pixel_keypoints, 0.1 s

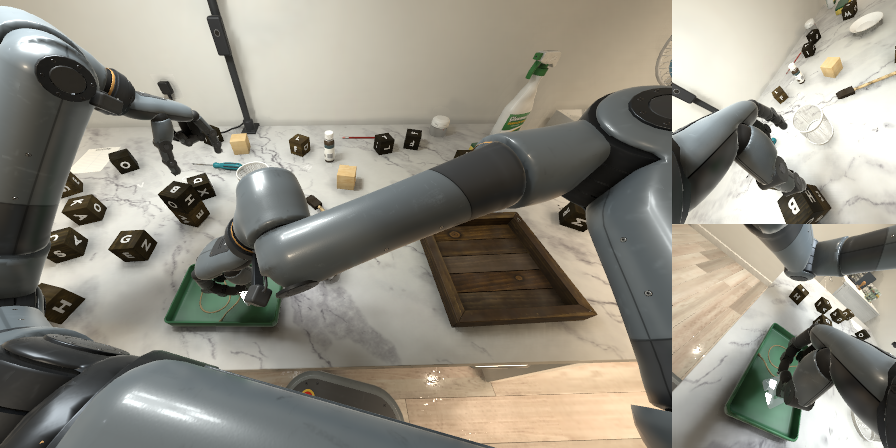R -173 115 396, 1 65 76, -100 -4 5, 0, tips 17 39 107, 24 50 109, 6 44 65, -13 42 58. L -294 -142 468, -1 65 76, -49 66 -57, 54, tips 17 1 123, 28 -94 125, 6 -44 75, -13 -40 67. Base. Head 13 50. Camera 440, 0 -65 -76

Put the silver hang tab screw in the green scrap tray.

R377552550412604538398603539t501503499i500496498m500500500r500500501 L326304500346410504373386496t500499500i500500500m500500500r500500499
